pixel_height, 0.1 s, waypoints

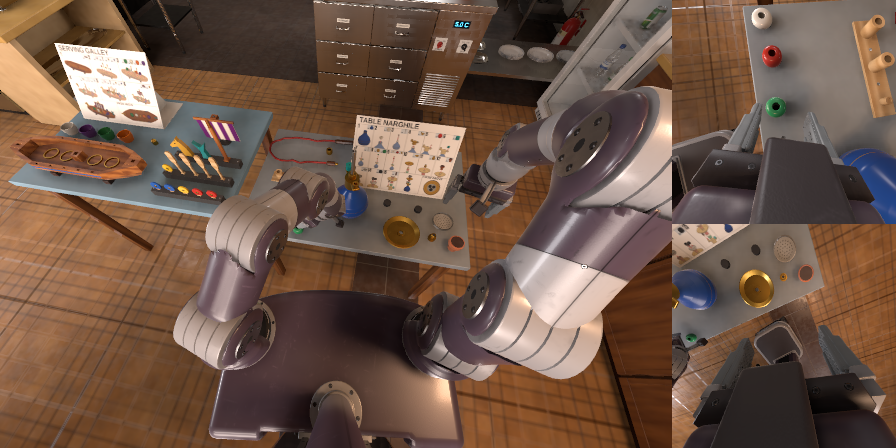R 333 536 357, 5 99 13, 92 0 -40, 94. L -123 827 490, -53 80 27, 48 2 88, 61. Base. Camera 933, 0 87 49, 100 0 0

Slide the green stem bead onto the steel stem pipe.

R467203396499500500500 L299219091502491502500 B500500500
